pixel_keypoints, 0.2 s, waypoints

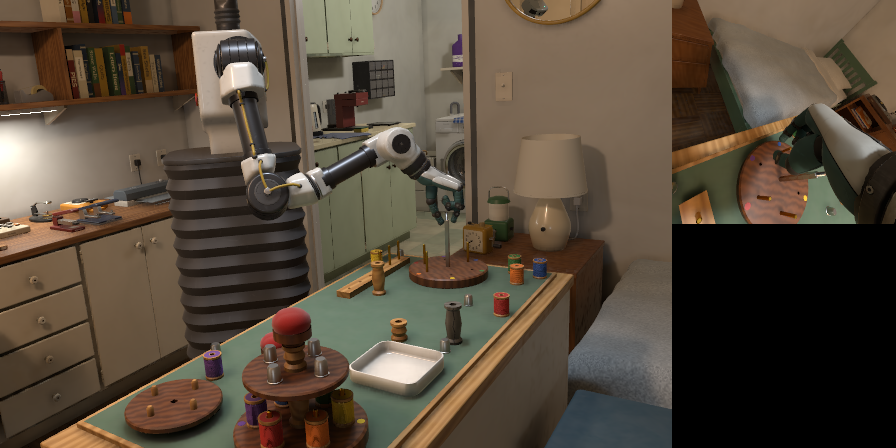R 263 -13 1455, 14 96 26, 99 -16 6, 6, tips 15 32 124, 15 62 125, 7 43 74, -9 40 66, -21 39 59. Base. Camera 479, -7 -97 -24

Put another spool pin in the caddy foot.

R584415520581490517594487521t500500500i500501500m500500500r500500499l500500499 B500500500
